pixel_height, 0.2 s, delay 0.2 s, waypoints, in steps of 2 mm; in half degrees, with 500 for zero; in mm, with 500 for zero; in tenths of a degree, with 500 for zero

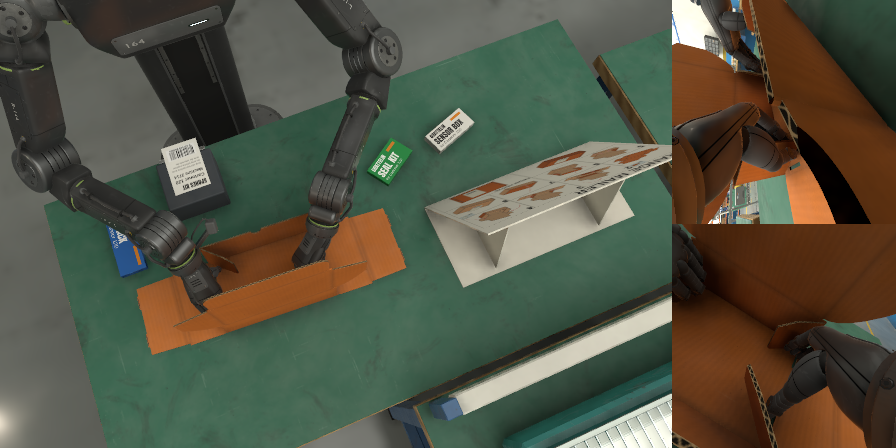R -222 1105 211, 24 97 10, 36 0 -93, 81, tips 9 -9 104, 16 86 105, 3 88 105, -11 88 103, -23 87 86. L -34 1112 245, 32 84 -43, 80 0 60, 0, tips 14 -31 104, 17 -40 103, 4 -41 103, -10 -42 100, -23 -47 91. Base. Camera 1927, 0 95 30, 100 0 0

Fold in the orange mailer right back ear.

R242284410500499500500t505500500i503501500m500500500r500500500l500500500 L318275399502500500500t503472486i500511494m500503498r500500500l500501500 B500500500
